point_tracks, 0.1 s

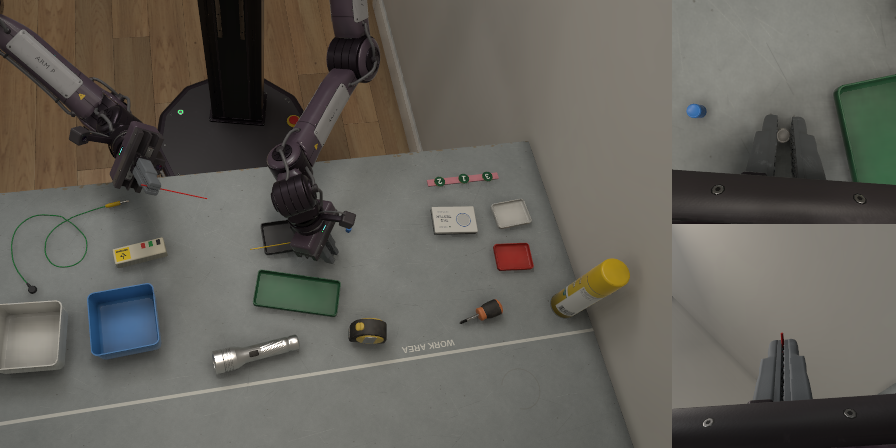R -298 -62 990, 48 55 -68, -48 82 33, 1. L -11 62 1264, 31 55 78, -38 82 -42, 11. Camera 1196, 11 -40 -91
0: (131.6, 149.6, 1.071)
1: (153.1, 179.3, 0.987)
2: (148.3, 189.9, 0.993)
10: (309.7, 221.2, 1.171)
11: (326.5, 259.3, 1.258)
12: (332.3, 246.7, 1.271)

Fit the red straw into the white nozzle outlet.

0: (131.6, 149.6, 1.071)
1: (153.1, 179.4, 0.987)
2: (148.4, 189.8, 0.993)
10: (309.7, 221.3, 1.170)
11: (324.6, 263.7, 1.253)
12: (334.3, 242.6, 1.275)
